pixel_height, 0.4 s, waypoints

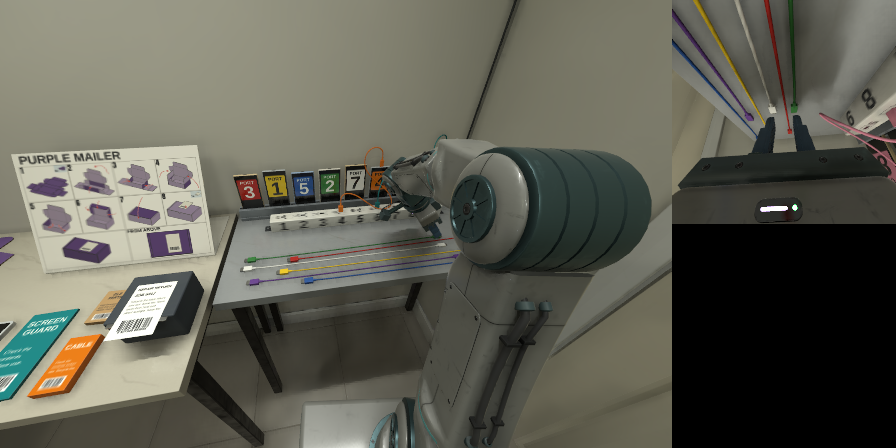R 284 413 504, 59 80 10, -15 -1 99, 25. Head -2 38. Camera 464, 0 61 79, 100 0 0

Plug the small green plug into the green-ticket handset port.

R430228038500499499500
